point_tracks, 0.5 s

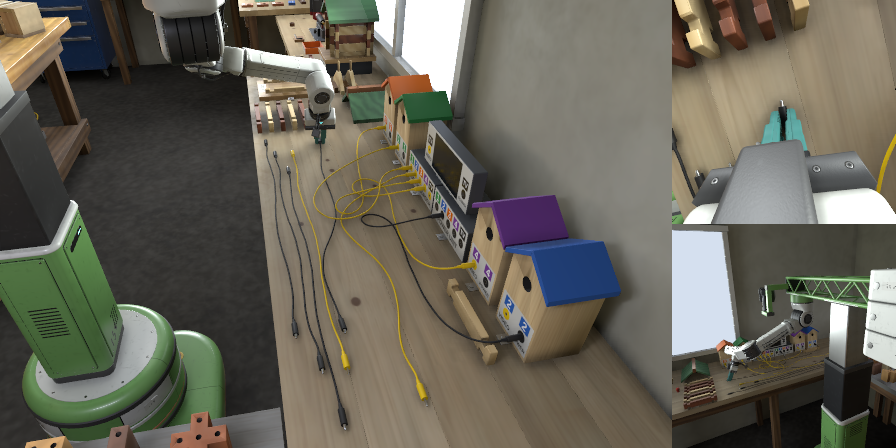R -53 -284 1549, -3 48 88, 100 -5 6, 10. Base. Camera 712, 0 -80 -60
0: (318.9, 113.0, 1.444)
1: (314.4, 138.0, 1.548)
2: (323.5, 137.6, 1.550)
base: (0.000, 0.000, 0.000)

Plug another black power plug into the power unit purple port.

0: (319.0, 102.8, 1.417)
1: (316.7, 128.8, 1.522)
2: (322.9, 128.7, 1.523)
